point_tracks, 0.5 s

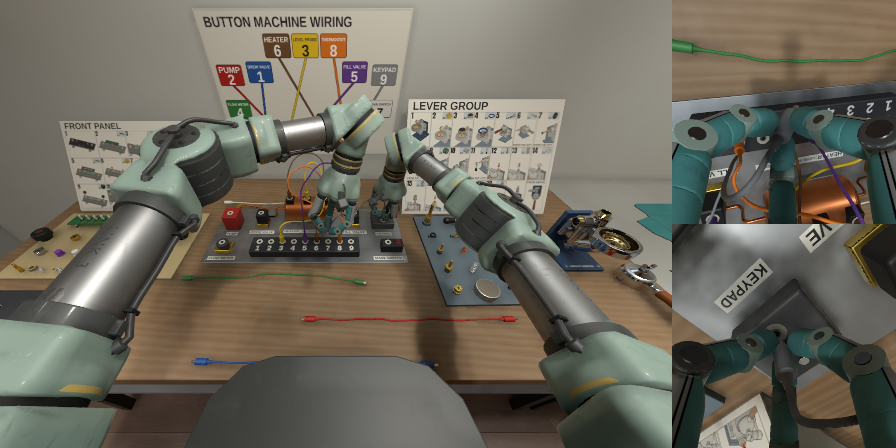R 151 -33 760, -3 65 76, -33 -72 60, 10, tips 0 -14 147, 10 6 148, -11 7 147. L -20 8 559, -25 80 54, -83 11 -55, 9, tips 0 13 144, 10 -7 145, -10 -7 145. Base. Head 0 42. Camera 549, 0 -73 -68
0: (390.1, 183.6, 0.669)
1: (384.4, 216.0, 0.751)
2: (380.2, 209.5, 0.769)
3: (0.000, -0.014, 0.147)
4: (0.010, 0.006, 0.148)
5: (-0.011, 0.007, 0.147)
10: (339.9, 180.7, 0.494)
11: (321.0, 227.2, 0.551)
12: (331.5, 225.8, 0.567)
13: (0.000, 0.013, 0.144)
14: (0.010, -0.007, 0.145)
15: (-0.010, -0.007, 0.145)
base: (0.000, 0.000, 0.000)
head: (-0.001, 0.741)

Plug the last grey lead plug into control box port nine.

0: (390.8, 183.8, 0.667)
1: (384.3, 215.1, 0.752)
2: (381.4, 210.7, 0.764)
3: (0.000, -0.013, 0.146)
4: (0.008, 0.004, 0.146)
5: (-0.008, 0.004, 0.145)
10: (339.8, 180.7, 0.492)
11: (322.6, 227.1, 0.551)
12: (329.8, 226.1, 0.562)
13: (-0.001, 0.010, 0.143)
14: (-0.006, -0.003, 0.136)
15: (0.007, -0.004, 0.136)
